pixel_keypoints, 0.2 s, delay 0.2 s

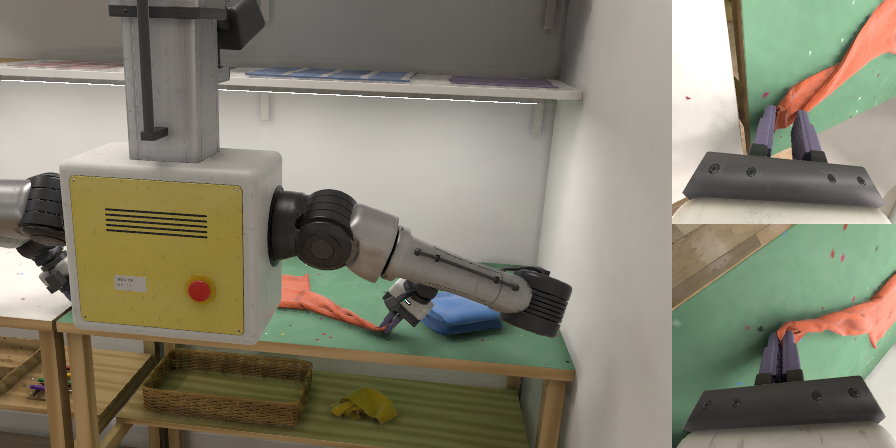R 118 225 1512, -55 72 42, -73 -66 19, 3. L -600 174 1606, 54 80 28, 83 -44 -34, 23. Base. Camera 1456, 3 -96 -29

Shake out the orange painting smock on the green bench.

R583593500559658498543637501 L217548500257601499242613501 B500500500
